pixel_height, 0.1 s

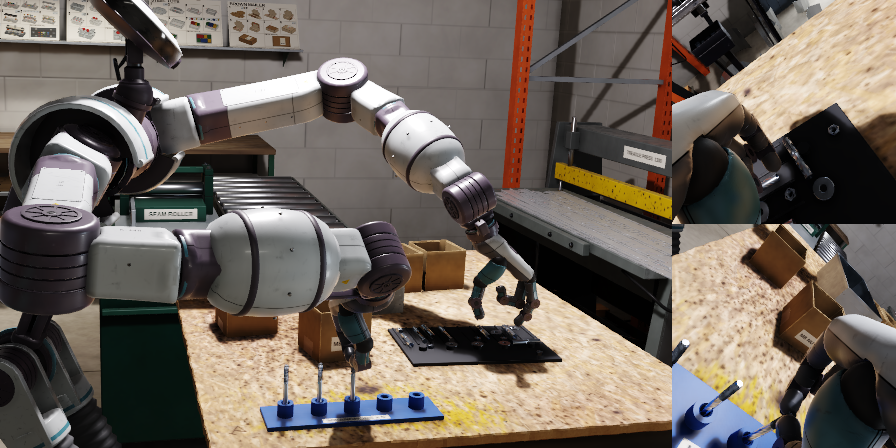R 54 527 1353, 15 98 13, -24 -9 97, 0, tips 24 46 132, 27 68 135, 9 55 79. L 351 554 1711, -18 98 -4, -97 -18 -18, 41, tips 21 -16 147, 22 -100 148, 8 -54 93. Base. Camera 615, 1 21 98, 100 -4 0

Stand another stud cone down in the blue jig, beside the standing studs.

R355366083500500500501t501507497i501493497m500500500 Lt500500500i500500500m500500500 B500500500
